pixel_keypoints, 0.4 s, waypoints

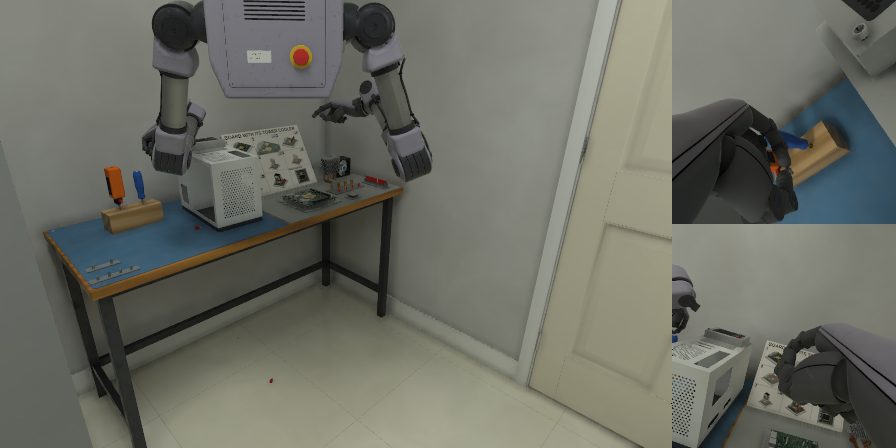R -37 -338 1446, -61 70 37, -53 -71 47, 0, tips 33 78 95, 26 110 121, 5 40 64, -11 38 58, -27 36 55. L -622 -216 1461, -7 99 10, 83 11 -55, 0, tips 15 -35 108, 21 -53 110, 5 -44 71, -11 -40 63, -27 -38 57. Base. Camera 1353, 1 -92 -38

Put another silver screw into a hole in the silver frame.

R510313500t500500500i500500500m500500500r500500500l500499501 L347323550342371559340370561t500498499i500501499m500500500r500500500l500500500 B500500500
